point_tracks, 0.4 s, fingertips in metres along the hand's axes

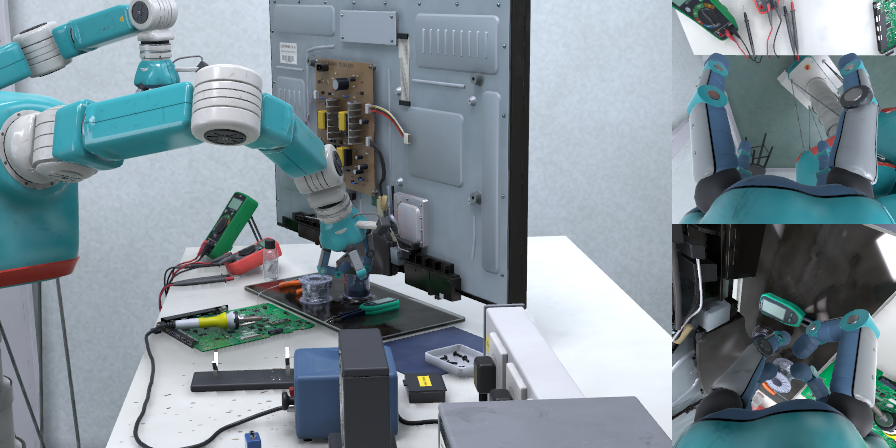R 44 84 1881, 35 80 49, -92 39 1, 5, tips 0 1 123, 19 0 91, 0 19 91, -19 0 91. L -334 -185 2121, 2 98 21, 73 13 -67, 126, tips 0 73 123, 73 0 123, 0 -73 123, -73 0 123. Camera 573, -2 -98 -22
0: (336.5, 215.6, 1.822)
1: (368.1, 269.9, 1.881)
2: (354.3, 275.8, 1.881)
3 thumb: (0.000, 0.001, 0.123)
4 index: (0.019, 0.000, 0.091)
5 middle: (0.000, 0.019, 0.091)
6 ring: (-0.019, 0.000, 0.091)
10: (155.2, 61.6, 2.095)
11: (183.6, 128.2, 2.072)
12: (135.1, 122.7, 2.170)
13 thumb: (0.000, 0.073, 0.123)
14 index: (0.073, 0.000, 0.123)
15 middle: (0.000, -0.073, 0.123)
16 ring: (-0.073, 0.000, 0.123)

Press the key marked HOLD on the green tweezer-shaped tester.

0: (303.4, 189.7, 1.780)
1: (336.7, 246.2, 1.839)
2: (322.6, 252.2, 1.839)
4 index: (0.020, 0.000, 0.091)
6 ring: (-0.020, 0.000, 0.091)
10: (155.0, 61.6, 2.095)
11: (183.5, 128.2, 2.072)
12: (135.0, 122.7, 2.170)
